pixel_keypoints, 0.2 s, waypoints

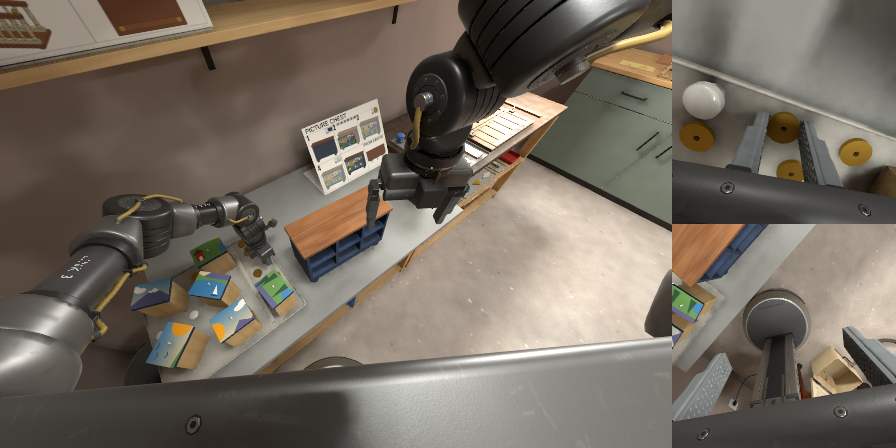R 120 -11 402, 0 59 81, 100 -6 5, 110. L -263 132 870, 0 59 81, 72 56 -41, 31. Base. Camera 796, 0 -59 -81

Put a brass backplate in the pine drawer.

R590406500 L421525500431554507427548493 B500500500
